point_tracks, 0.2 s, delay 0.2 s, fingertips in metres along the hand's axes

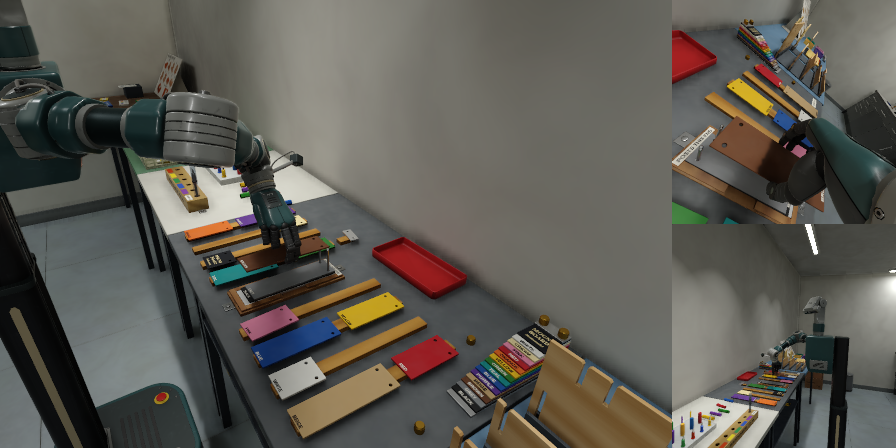R -115 58 918, 1 89 46, 53 39 -76, 56, tips 15 11 125, 24 82 126, 6 82 126, -10 40 64, -22 39 58. Base. Camera 598, 0 -88 -47
0: (279.2, 199.7, 0.862)
1: (276.1, 241.7, 0.947)
2: (290.9, 256.6, 0.889)
3 thumb: (0.015, 0.011, 0.125)
4 index: (0.024, 0.082, 0.126)
5 middle: (0.006, 0.082, 0.126)
6 ring: (-0.010, 0.040, 0.064)
7 little: (-0.022, 0.039, 0.058)
base: (0.000, 0.000, 0.000)

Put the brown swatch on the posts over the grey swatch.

0: (277.1, 200.8, 0.872)
1: (274.2, 242.4, 0.955)
2: (288.2, 256.8, 0.900)
3 thumb: (0.015, 0.012, 0.125)
4 index: (0.024, 0.081, 0.126)
5 middle: (0.006, 0.081, 0.126)
7 little: (-0.022, 0.039, 0.059)
